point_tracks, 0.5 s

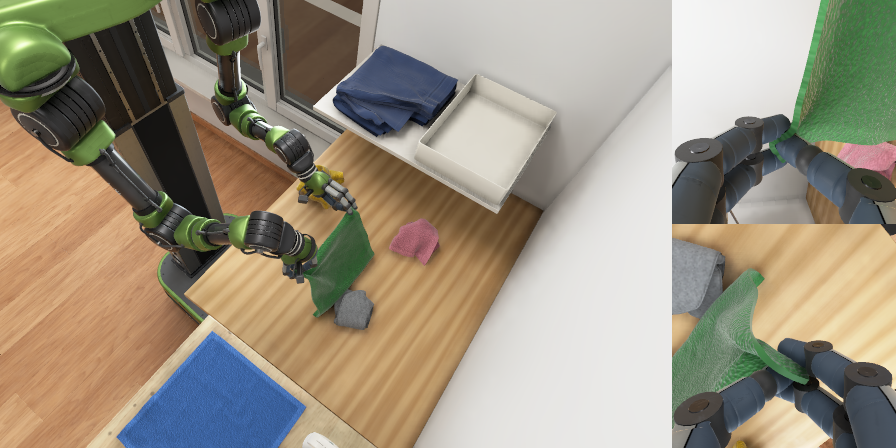R -95 122 1108, -5 52 85, -98 14 -14, 0, tips 0 2 142, 12 5 147, -12 -5 143. L 39 -43 1199, 78 62 -11, -20 41 89, 0, tips 0 3 144, 12 -4 147, -12 -3 146. Base. Camera 1241, 5 -52 -85
0: (297.3, 248.4, 1.005)
1: (302.3, 269.4, 1.109)
2: (294.7, 270.6, 1.106)
3: (0.000, 0.002, 0.142)
4: (0.012, 0.005, 0.147)
5: (-0.012, -0.005, 0.143)
10: (315.6, 181.7, 1.211)
11: (347.9, 209.1, 1.208)
12: (349.5, 205.9, 1.190)
13: (0.000, 0.003, 0.144)
14: (0.012, -0.004, 0.147)
15: (-0.012, -0.003, 0.146)
base: (0.000, 0.000, 0.000)

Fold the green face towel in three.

0: (285.7, 245.1, 1.037)
1: (291.5, 265.8, 1.141)
2: (284.1, 267.0, 1.138)
3: (0.000, 0.024, 0.126)
4: (0.012, -0.021, 0.132)
5: (-0.012, -0.022, 0.133)
10: (305.8, 179.4, 1.237)
11: (336.9, 207.0, 1.239)
12: (338.6, 204.1, 1.220)
13: (0.000, -0.026, 0.125)
14: (0.012, 0.020, 0.132)
15: (-0.012, 0.020, 0.133)
